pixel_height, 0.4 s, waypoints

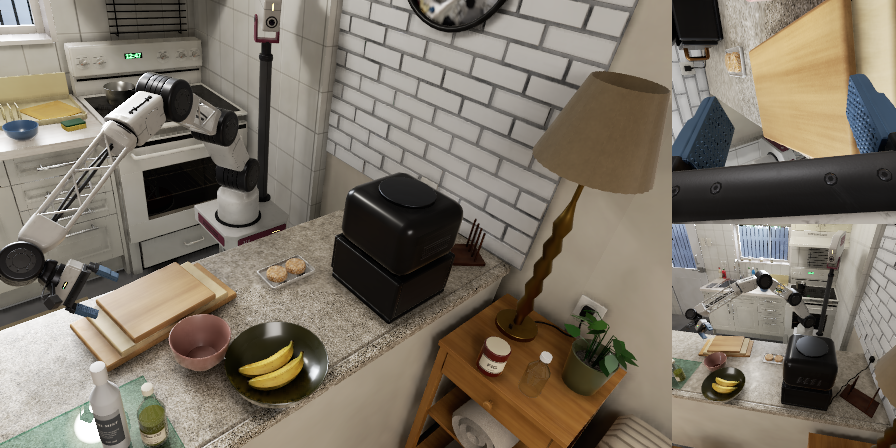R -483 838 854, 85 51 13, -40 78 -47, 94. Camera 987, 6 55 83, 99 -12 0

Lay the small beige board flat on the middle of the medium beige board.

R104274194475500522500
